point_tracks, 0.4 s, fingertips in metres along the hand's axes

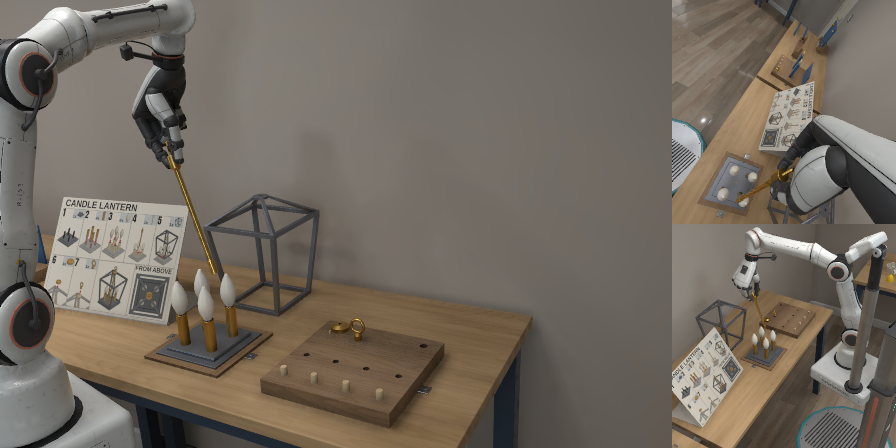R -352 -142 1393, 32 94 12, -70 15 70, 8, tips 21 45 176, 22 84 178, 9 64 89, -14 60 80, -31 59 72. Base. Camera 680, -6 -95 -31
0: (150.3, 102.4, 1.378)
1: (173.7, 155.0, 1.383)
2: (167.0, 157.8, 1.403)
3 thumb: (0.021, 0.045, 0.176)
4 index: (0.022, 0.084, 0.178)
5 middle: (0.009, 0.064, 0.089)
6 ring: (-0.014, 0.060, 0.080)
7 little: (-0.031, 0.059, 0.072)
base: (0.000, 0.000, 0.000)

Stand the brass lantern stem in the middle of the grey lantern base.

0: (137.0, 128.6, 1.409)
1: (160.1, 179.8, 1.415)
2: (154.5, 182.1, 1.427)
3 thumb: (0.024, 0.063, 0.171)
4 index: (0.025, 0.065, 0.172)
7 little: (-0.030, 0.059, 0.073)
